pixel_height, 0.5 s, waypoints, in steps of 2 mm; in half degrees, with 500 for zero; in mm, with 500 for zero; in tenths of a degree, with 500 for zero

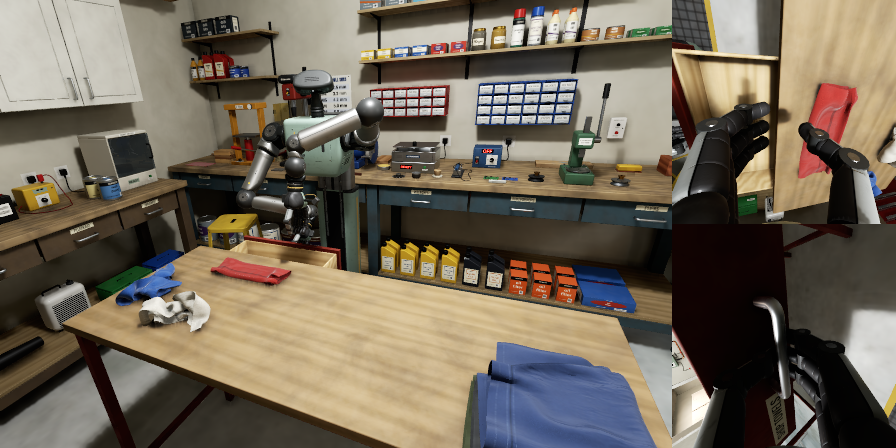R -234 737 1484, -32 62 -72, 26 79 56, 0, tips 0 -11 144, 23 2 146, 0 4 145, -23 2 146. L -181 498 1200, -9 98 -18, -41 -20 -89, 34, tips 0 26 145, 23 -25 147, 0 -25 147, -23 -25 147. Base. Camera 1463, -2 37 93, 100 5 0

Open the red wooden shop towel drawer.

R296251364502499499500t500524485i500487493m500490494r500487493 L294229483500499500501t500500500i500500500m500500500r500500500 B500500500
